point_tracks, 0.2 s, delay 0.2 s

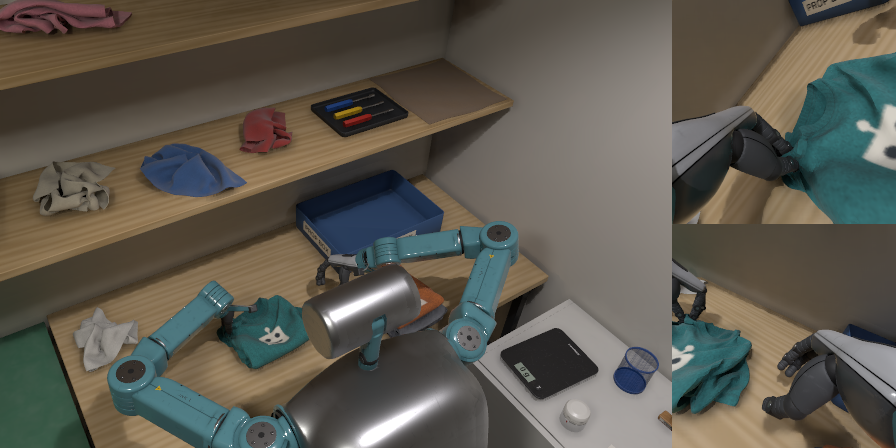R -23 177 1683, -40 82 40, -64 -56 52, 44, tips 15 17 124, 21 76 125, 4 76 125. L -289 276 1626, 3 81 58, 24 56 -80, 0, tips 16 -38 125, 21 -52 126, 6 -48 125. Base. Camera 1311, 4 -76 -65
0: (344.5, 252.0, 1.635)
1: (334.1, 293.9, 1.666)
2: (319.7, 279.7, 1.700)
3: (0.015, 0.017, 0.124)
4: (0.021, 0.076, 0.125)
5: (0.004, 0.076, 0.125)
10: (221.0, 292.2, 1.557)
11: (227.8, 328.3, 1.618)
12: (227.0, 323.1, 1.634)
13: (0.016, -0.038, 0.125)
14: (0.021, -0.052, 0.126)
15: (0.006, -0.048, 0.125)
base: (0.000, 0.000, 0.000)

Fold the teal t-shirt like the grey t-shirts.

0: (344.5, 251.9, 1.635)
1: (334.2, 294.0, 1.666)
2: (319.6, 279.6, 1.700)
4: (0.021, 0.076, 0.124)
10: (221.1, 292.9, 1.559)
11: (227.8, 328.9, 1.620)
12: (227.1, 323.8, 1.636)
13: (0.020, -0.075, 0.106)
14: (0.018, -0.025, 0.113)
15: (0.005, -0.037, 0.119)
